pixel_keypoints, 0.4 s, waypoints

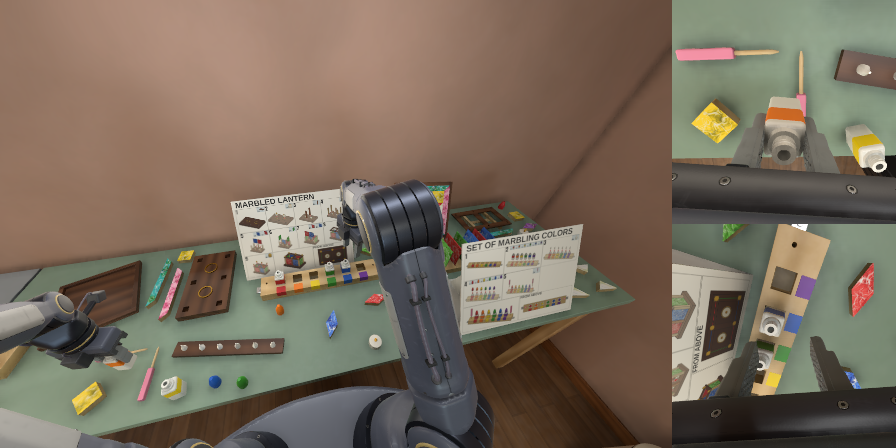R 52 81 747, 0 74 68, 56 56 -61, 48. L -543 333 557, -1 74 67, 99 -6 8, 31. Base. Camera 734, 0 -74 -67

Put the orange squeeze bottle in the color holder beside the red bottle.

R536491419520530412543538444 L304625551339660536323655551 B500500500
